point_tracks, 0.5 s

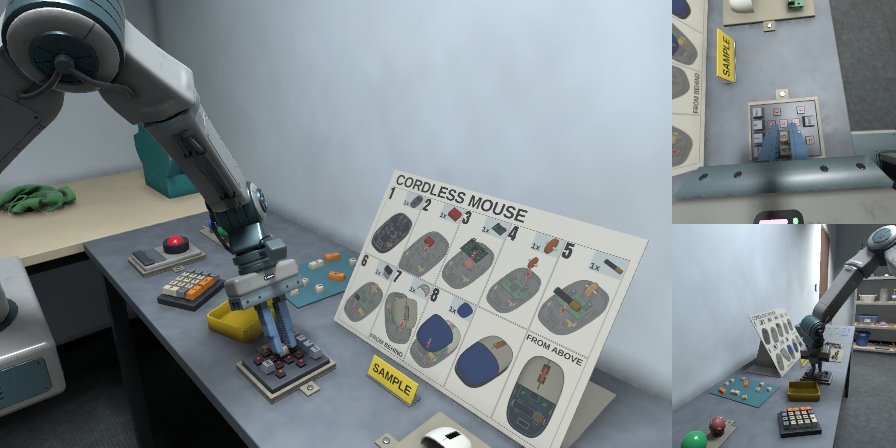R -84 187 753, 31 95 0, -77 25 -59, 14. Camera 505, -1 -93 -38
0: (258.6, 269.1, 0.753)
1: (290.6, 337.5, 0.763)
2: (272.9, 345.9, 0.744)

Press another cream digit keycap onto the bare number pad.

0: (259.2, 277.1, 0.758)
1: (289.7, 345.5, 0.767)
2: (274.9, 352.7, 0.750)
